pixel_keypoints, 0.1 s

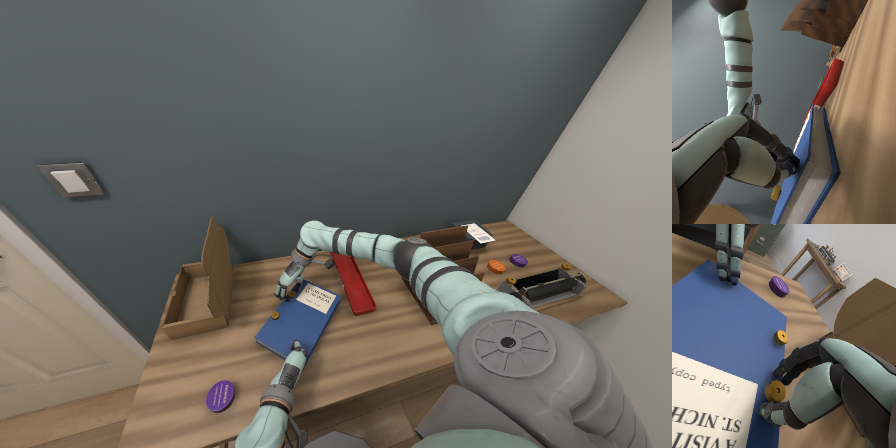R -138 216 694, -5 79 61, -76 37 -54, 30, tips 12 18 104, 20 60 105, 6 62 105. L -101 322 566, -17 14 97, -42 88 -21, 0, tips 11 -39 102, 18 -43 106, 3 -42 106. Base. Camera 645, 5 -79 -61

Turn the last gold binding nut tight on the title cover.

R452563500461597497450608503t500500500i500500500m500498500 L459725507457695505461684505t502499500i499507498m501505497 B500500500
